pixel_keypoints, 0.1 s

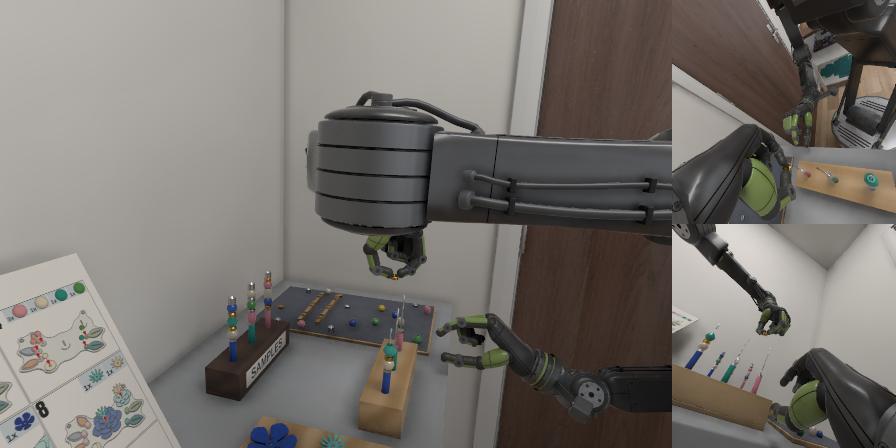R 189 205 707, -95 18 25, -18 -98 2, 15, tips 15 26 125, 15 68 125, 7 43 74, -10 40 66, -22 39 60. L 94 87 659, -4 98 21, -94 4 -33, 2, tips 18 -33 107, 19 -55 109, 6 -45 64, -10 -41 58, -22 -41 52. Base. Camera 404, 3 -98 -21

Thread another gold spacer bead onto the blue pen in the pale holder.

R683665500611690500607664500t500500500i500501501r500500500l500500500 L562476449551593452561592446t500498498i501505497m500500500r500500500l501501501 B500500500
